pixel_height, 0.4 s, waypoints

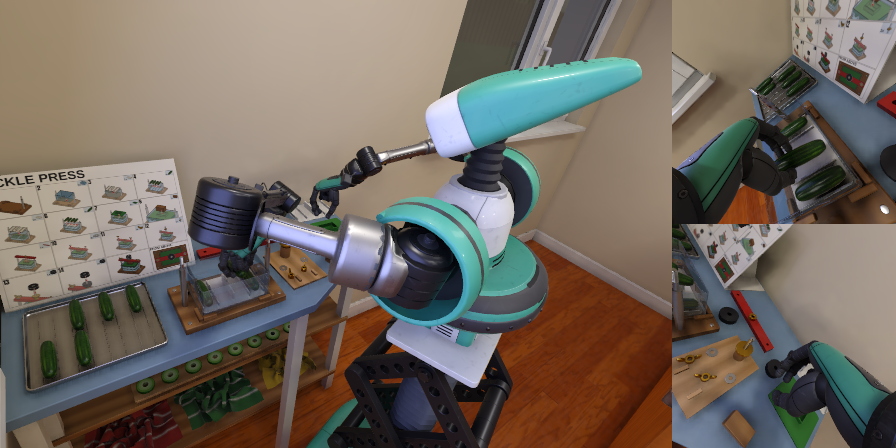R 46 565 981, 0 100 0, -90 0 43, 18, tips 15 30 125, 24 63 125, 6 63 126, -10 40 66, -21 39 60. L -154 621 742, 0 100 0, 82 0 57, 22, tips 15 -27 124, 24 -65 125, 6 -64 125, -10 -42 56, -22 -42 51. Base. Camera 718, 8 52 85, 99 -15 0

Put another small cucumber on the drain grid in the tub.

R322212153500500500501t500499500m500501500r500500500l500500500 L237275078501499501485t501490498i499504499m500506498r500500500l501500500 B500500500
